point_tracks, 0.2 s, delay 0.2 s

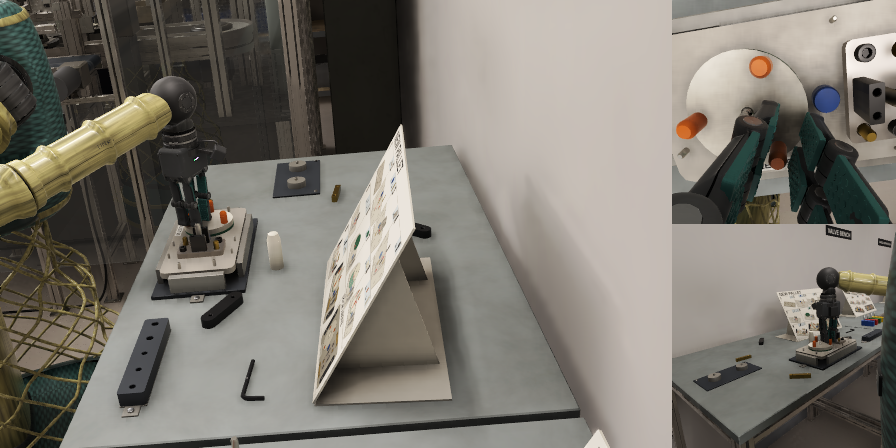R -278 -19 1499, 9 90 42, -41 42 -81, 20. Base. Camera 672, -8 -90 -42
0: (182.4, 155.7, 1.449)
1: (198.7, 209.1, 1.516)
2: (187.1, 217.5, 1.483)
base: (0.000, 0.000, 0.000)

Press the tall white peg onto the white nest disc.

0: (181.5, 151.7, 1.446)
1: (198.9, 204.6, 1.516)
2: (185.2, 214.5, 1.477)
